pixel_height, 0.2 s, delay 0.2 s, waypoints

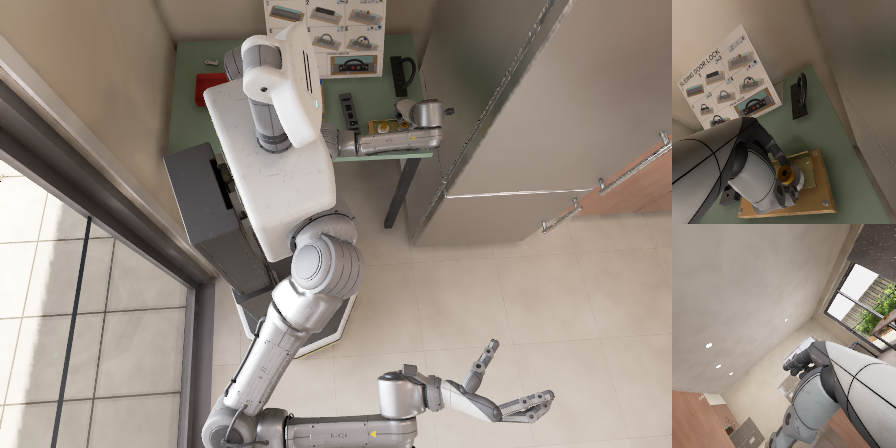R 356 795 23, 79 -13 60, 52 -37 -77, 104, tips 9 -10 133, 25 112 135, 7 113 135, -11 113 131. L 272 1205 846, 1 100 0, 42 -1 -91, 17, tips 15 -27 134, 17 -75 136, 7 -47 80, -11 -44 71. Base. Camera 1263, 2 93 36, 100 -2 0

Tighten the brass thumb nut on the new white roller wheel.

R516369469500500500500 L404123057500500501495t501495500i500505500m500500500r500500499 B500500500
